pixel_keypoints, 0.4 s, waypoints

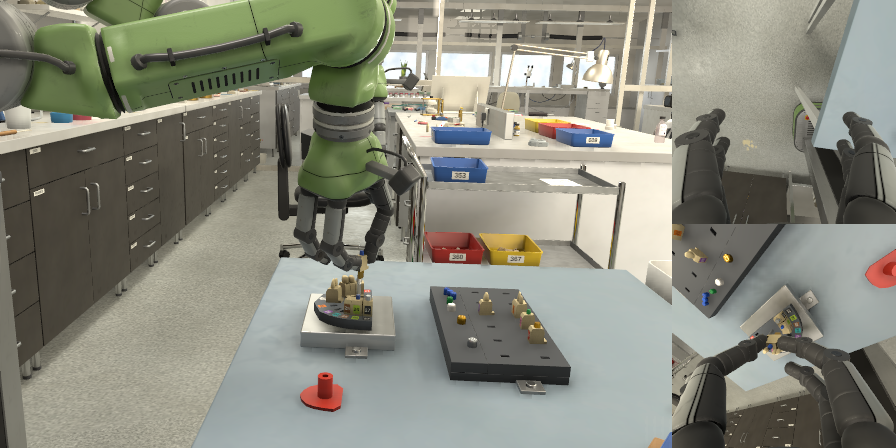R 7 35 707, 0 85 52, -66 39 -64, 9, tips 18 -24 147, 18 1 141, -18 8 146, -18 -99 132. L 46 -120 1099, -2 97 24, 9 24 -97, 126, tips 18 74 147, 18 -74 147, -18 -74 147, -18 74 147. Base. Camera 298, 2 -97 -24

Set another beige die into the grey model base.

R490433517492568513482580519t500509497i500489494m500500500 L528287500 B500500500
